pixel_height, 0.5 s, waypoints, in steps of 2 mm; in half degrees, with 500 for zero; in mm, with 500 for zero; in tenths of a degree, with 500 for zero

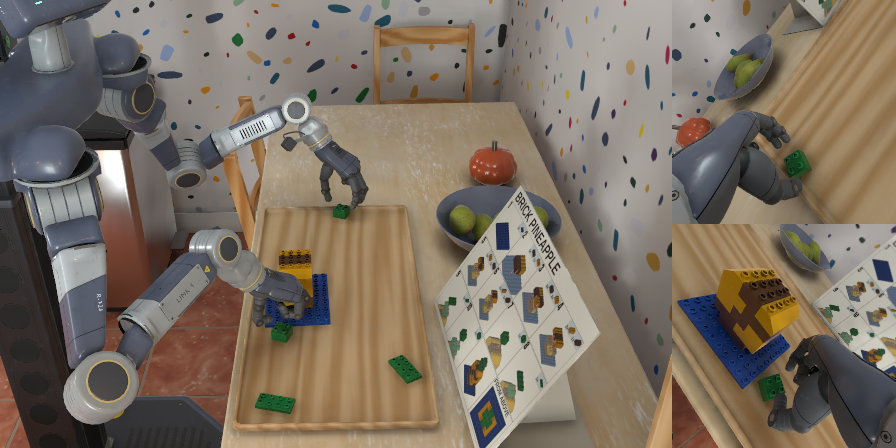R -120 949 1156, 0 100 0, 91 0 42, 20, tips 16 22 106, 17 70 107, 6 44 74, -10 41 66, -22 39 59. L -5 944 1591, 0 100 0, -91 0 41, 51, tips 15 -14 124, 24 -79 125, 6 -79 125, -10 -40 66, -21 -39 60. Base. Camera 1734, -1 54 84, 100 2 0

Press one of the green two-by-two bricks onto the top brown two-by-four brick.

R282328381500500500501t501500501i500502501m501500500r500500500l500500501 L340198395500500500499t501500500i500500500m500500500r500500500l500500500 B500500500
